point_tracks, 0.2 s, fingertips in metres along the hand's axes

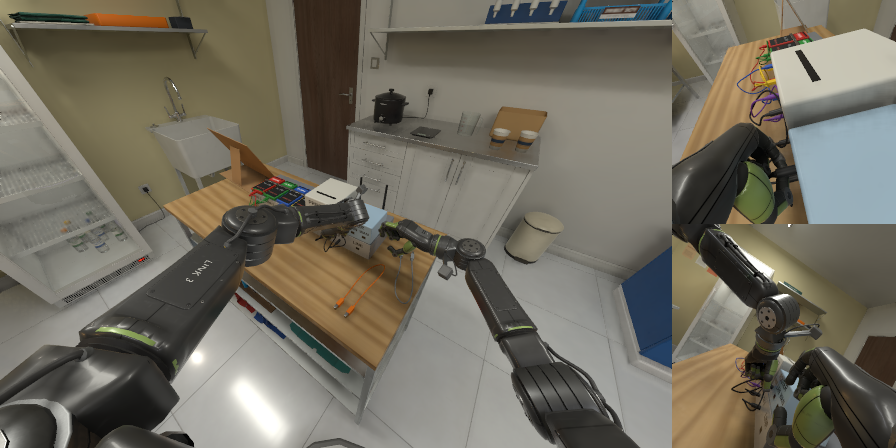R 144 56 678, -64 32 70, -51 -86 -8, 17, tips 17 24 106, 17 70 108, 6 43 75, -10 41 66, -21 40 59. L 11 34 815, 24 51 83, 89 21 -39, 0, tips 15 -39 106, 20 -47 108, 7 -47 64, -10 -43 56, -22 -42 51. Base. Head 16 39. Camera 628, 0 -78 -63
0: (418.5, 229.5, 0.595)
1: (385.7, 246.6, 0.680)
2: (379.6, 236.1, 0.677)
3 thumb: (0.017, 0.024, 0.106)
4 index: (0.017, 0.070, 0.108)
5 middle: (0.006, 0.043, 0.075)
6 ring: (-0.010, 0.041, 0.066)
7 little: (-0.021, 0.040, 0.059)
10: (329.2, 214.8, 0.716)
11: (340.4, 233.1, 0.812)
12: (335.5, 231.8, 0.819)
13 thumb: (0.015, -0.039, 0.106)
14 index: (0.020, -0.047, 0.108)
15 middle: (0.007, -0.047, 0.064)
16 ring: (-0.010, -0.043, 0.056)
17 little: (-0.022, -0.042, 0.051)
base: (0.000, 0.000, 0.000)
head: (0.273, 0.681)

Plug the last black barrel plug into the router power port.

0: (418.6, 229.5, 0.595)
1: (385.8, 246.6, 0.680)
2: (379.8, 236.1, 0.677)
4 index: (0.017, 0.071, 0.108)
7 little: (-0.021, 0.039, 0.058)
10: (330.4, 213.0, 0.716)
11: (341.5, 231.6, 0.811)
12: (336.5, 230.4, 0.819)
13 thumb: (0.021, -0.059, 0.092)
14 index: (0.025, -0.030, 0.091)
15 middle: (0.007, -0.046, 0.064)
17 little: (-0.021, -0.041, 0.052)
